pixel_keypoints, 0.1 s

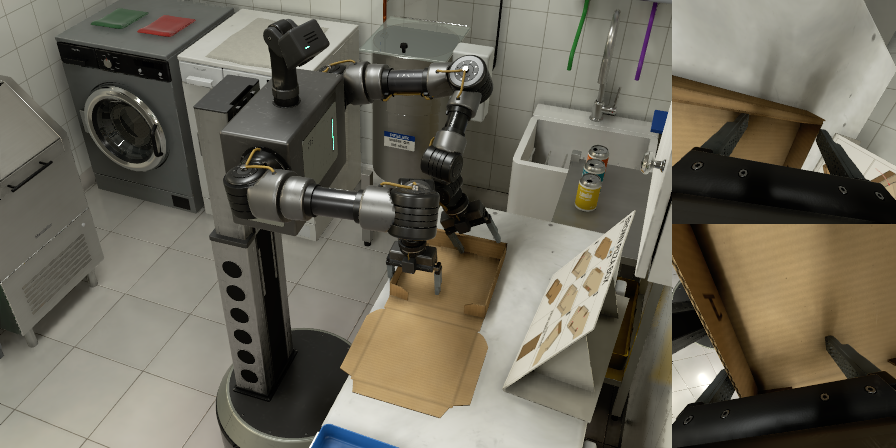R 203 157 1872, 11 79 60, 92 15 -36, 110. L 381 51 1939, 51 72 48, 84 -28 -47, 94. Base. Camera 1290, -3 -79 -61

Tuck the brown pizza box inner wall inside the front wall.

R578546503553588502599608505 L623481508664519506622537510 B500500500
